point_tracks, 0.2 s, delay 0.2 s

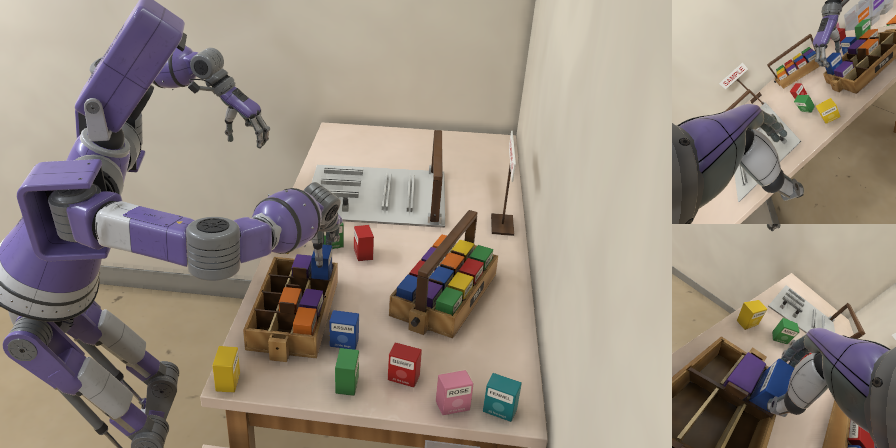R -32 67 1698, 1 85 53, 16 -52 84, 52, tips 15 12 125, 24 79 125, 7 79 126, -10 43 55. L -243 -226 1956, 0 85 53, -94 -19 30, 74, tips 15 -2 124, 23 -91 125, 6 -91 125, -10 -40 66. Base. Camera 1064, 0 -85 -53
0: (320.5, 207.6, 1.635)
1: (318.7, 260.6, 1.668)
2: (324.1, 243.5, 1.728)
3: (0.015, 0.012, 0.125)
4: (0.024, 0.079, 0.125)
5: (0.007, 0.079, 0.126)
6: (-0.010, 0.043, 0.055)
10: (241.6, 96.8, 1.893)
11: (229.0, 136.2, 1.970)
12: (260.5, 141.5, 1.942)
13: (0.015, -0.002, 0.124)
14: (0.023, -0.091, 0.125)
15: (0.006, -0.091, 0.125)
16: (-0.010, -0.040, 0.066)
base: (0.000, 0.000, 0.000)

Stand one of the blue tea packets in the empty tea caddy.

0: (320.5, 211.4, 1.640)
1: (319.3, 262.3, 1.679)
2: (323.6, 248.8, 1.727)
3: (0.016, 0.033, 0.122)
4: (0.023, 0.069, 0.124)
5: (0.006, 0.068, 0.123)
6: (-0.010, 0.043, 0.056)
15: (0.006, -0.092, 0.125)
16: (-0.010, -0.040, 0.065)
